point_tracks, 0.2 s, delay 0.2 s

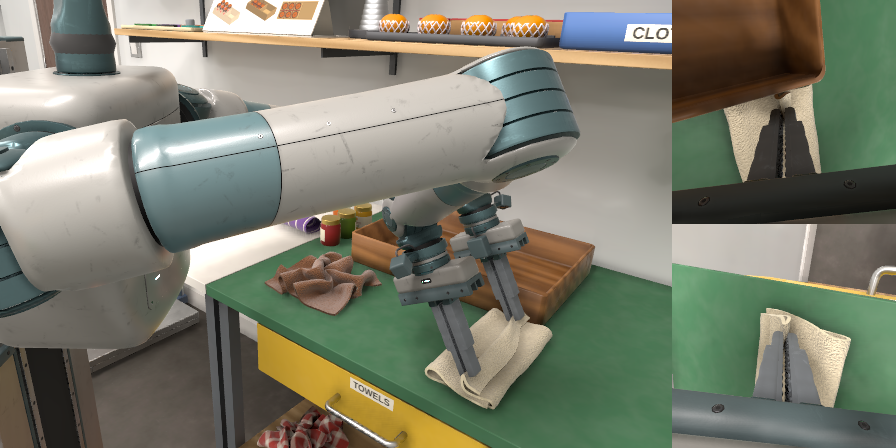R 205 221 800, 35 93 4, -67 23 70, 4. L 327 164 951, 35 93 4, 67 -23 -70, 4. Base. Camera 529, 3 -93 -36
0: (440.2, 293.7, 0.795)
1: (473.7, 365.4, 0.791)
2: (460.5, 365.9, 0.808)
10: (490.2, 251.3, 0.947)
11: (518.6, 311.2, 0.943)
12: (506.6, 312.6, 0.960)
base: (0.000, 0.000, 0.000)

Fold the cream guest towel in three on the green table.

0: (438.0, 292.6, 0.797)
1: (476.6, 363.9, 0.786)
2: (453.6, 364.9, 0.816)
10: (488.5, 250.4, 0.949)
11: (521.5, 309.7, 0.938)
12: (500.6, 312.2, 0.968)
base: (0.000, 0.000, 0.001)
